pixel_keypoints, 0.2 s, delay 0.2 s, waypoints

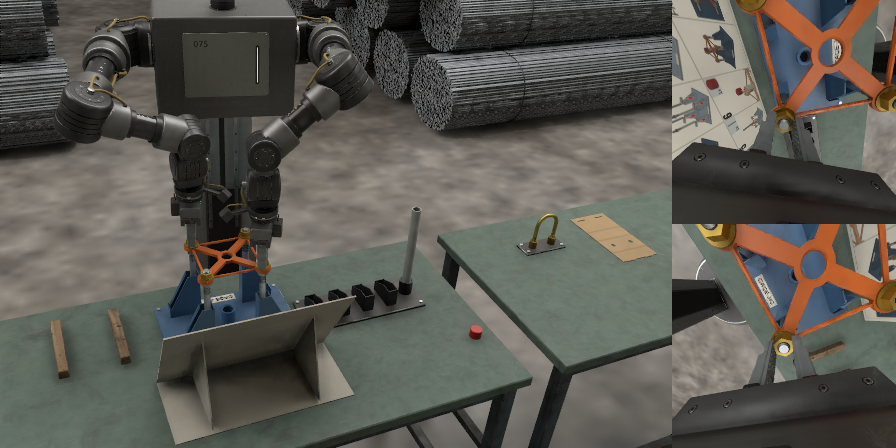R -356 37 1754, -7 84 54, 18 54 -82, 23. L -175 86 1700, -6 84 54, 3 -54 84, 23. Base. Camera 1230, 7 -84 -54

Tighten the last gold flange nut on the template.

R355458499361519493353523506 L427488499430550492423553507 B499500499
